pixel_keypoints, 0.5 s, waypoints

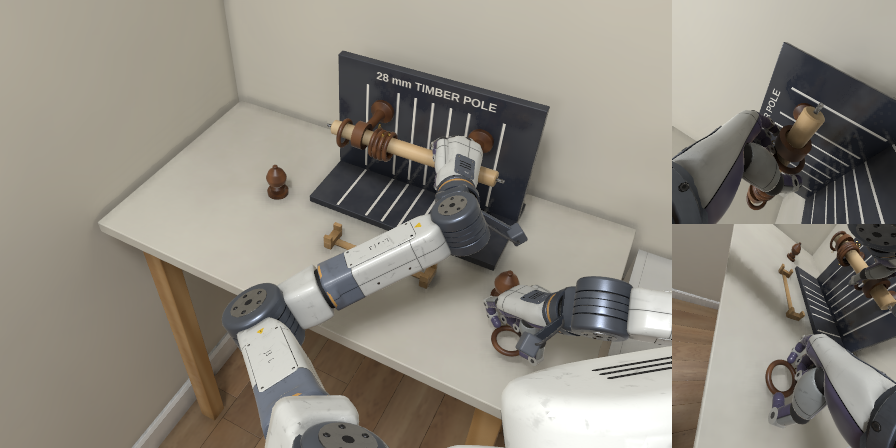R 278 188 971, 2 70 71, -51 -61 61, 32, tips 16 15 108, 16 78 108, 6 44 63, -10 42 57, -22 42 51. L 197 -104 1064, -17 -6 98, -36 93 -1, 40, tips 15 -8 125, 15 -83 126, 6 -43 72, -10 -41 64, -21 -40 57. Base. Camera 866, -2 -70 -71

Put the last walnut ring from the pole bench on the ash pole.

R686604500679685505663661495t500505499i501494498m500500501r500500500l500500500 L636403490602434491615382491t500501500i500497500m500500502r500501502l500501502 B500500500
